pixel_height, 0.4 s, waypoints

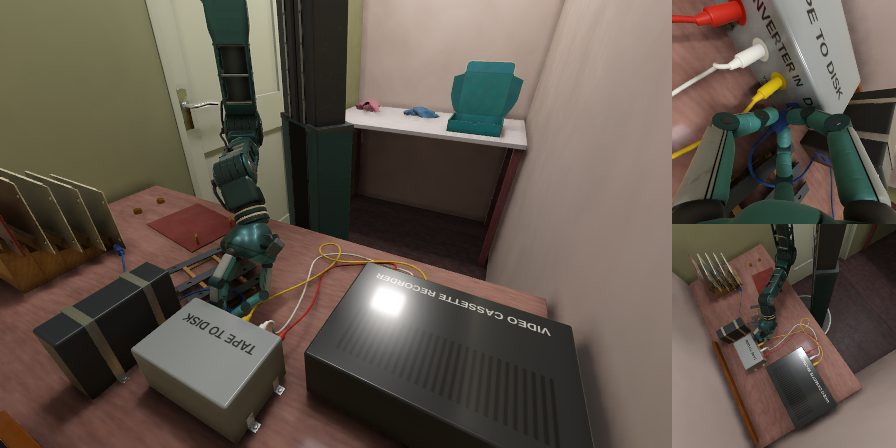R -184 395 365, -29 68 -68, -94 -34 6, 15, tips 0 -17 151, 11 6 149, -15 9 151. Base. Camera 438, 0 52 85, 100 -1 0

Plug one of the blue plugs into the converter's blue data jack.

R224309048492500504485t500510495i491495495m514492492 B500500500
